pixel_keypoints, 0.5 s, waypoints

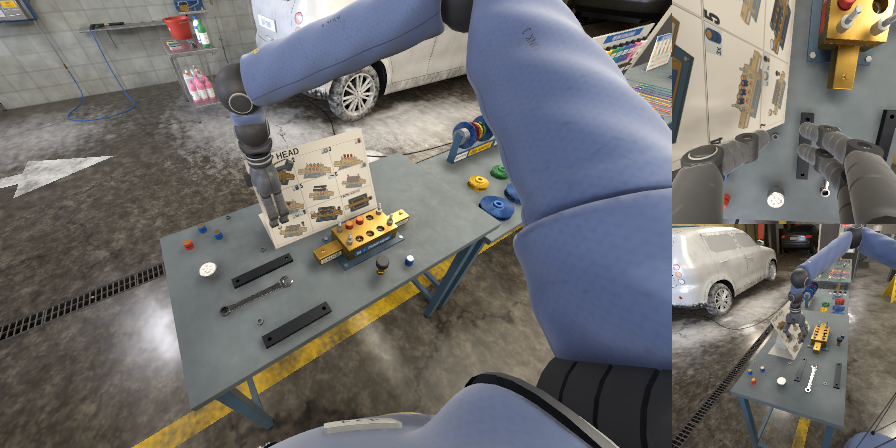R -186 -31 772, 1 69 72, 52 62 -59, 38, tips 0 -31 177, 15 29 178, -15 30 178. Base. Head -15 46. Camera 696, 0 -69 -72

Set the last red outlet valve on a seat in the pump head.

R353448496367487493371502500t500501500i500500500m500499500 B500500500
